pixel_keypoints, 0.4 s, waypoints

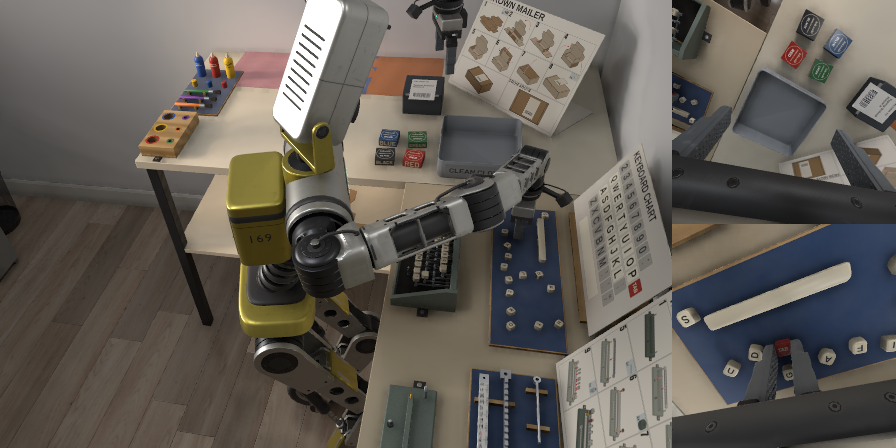R 436 16 1436, 7 72 69, -31 67 -67, 16. L 265 -408 1468, 7 72 69, -7 -68 73, 110. Base. Camera 1051, -7 -72 -69

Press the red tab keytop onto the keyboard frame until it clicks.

R688446494681499491681507498 L610179500 B500500500
